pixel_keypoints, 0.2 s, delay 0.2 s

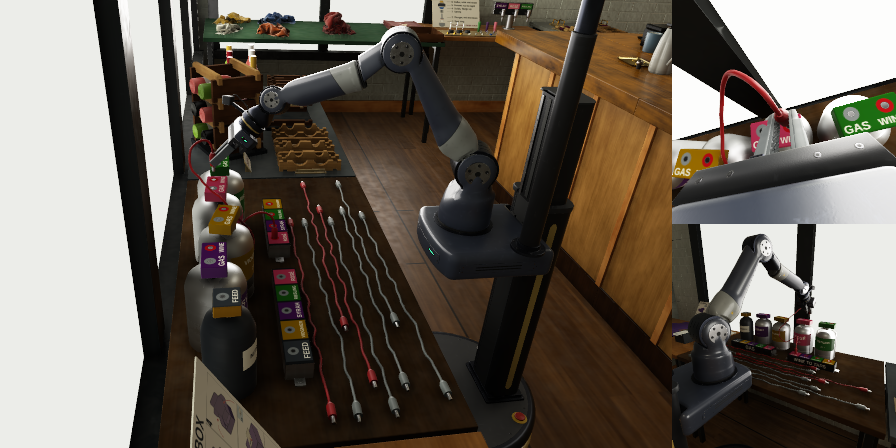R -317 -170 1490, -73 65 22, -17 -49 85, 16. Base. Camera 891, 6 -87 -49

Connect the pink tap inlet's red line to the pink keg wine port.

R411369508380418512380413503 B500500500
